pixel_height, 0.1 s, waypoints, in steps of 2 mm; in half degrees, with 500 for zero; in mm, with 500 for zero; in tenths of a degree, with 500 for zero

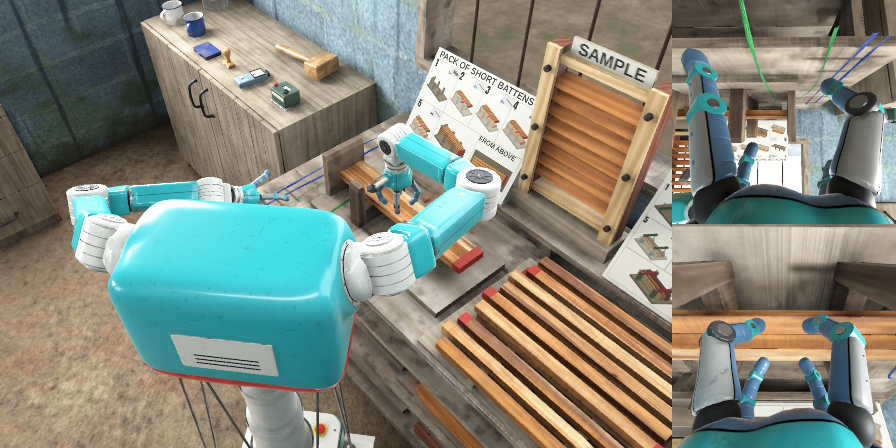R 103 1144 1209, 5 100 4, 12 -4 99, 57, tips 0 -35 123, 35 0 123, 0 35 123, -35 0 123. L -252 1162 1240, 61 64 46, -79 54 29, 100, tips 0 57 123, 90 0 114, 0 -57 123, -90 0 114. Base. Camera 2093, -4 71 70, 100 6 0

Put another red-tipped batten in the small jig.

R401193490502500498501t500500500i500500500m500501500r500500500 L270202465501500500499t500500500i504500496m500500500r496500497 B500500500
